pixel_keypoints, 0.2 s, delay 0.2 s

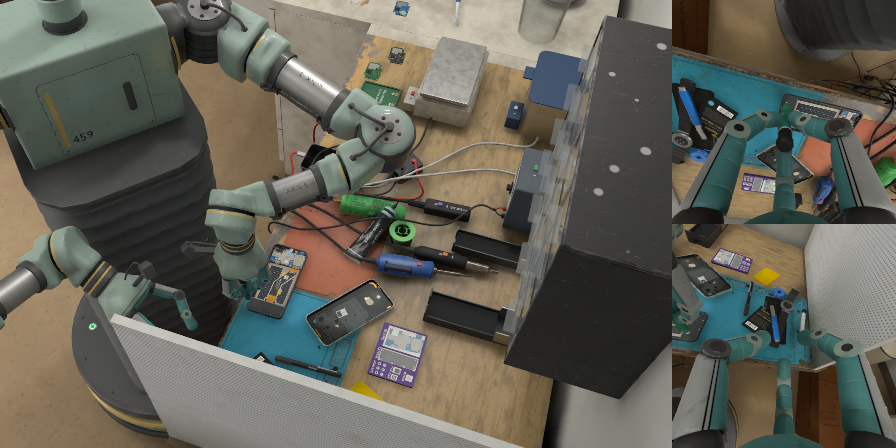R -266 192 1228, 77 61 20, -51 77 -37, 36, tips 0 -26 146, 23 13 147, -22 12 146. L -168 116 1341, -2 58 82, -44 -74 51, 6, tips 0 14 146, 10 -4 147, -8 -3 146. Base. Camera 1259, 1 -58 -82

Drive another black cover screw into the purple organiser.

R287605500355644501334688499t500501500i499500499m500500500 L404536499399579500423598498t501466476i469525469m527521474 B500500500
